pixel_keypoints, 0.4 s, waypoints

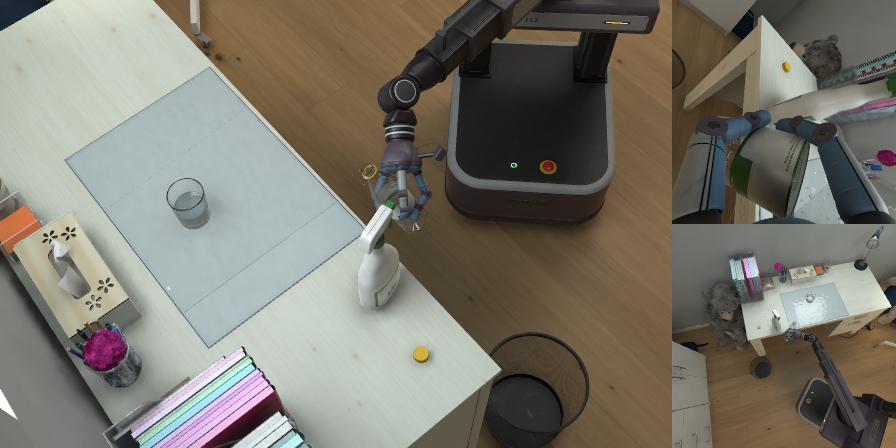R 134 -18 1656, 3 99 -10, -90 -2 -43, 26, tips 0 -25 144, 2 -3 141, -30 16 146. Camera 2296, -8 -49 -87

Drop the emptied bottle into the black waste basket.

R636455474644544482634546481t500505498i493500497m519490495
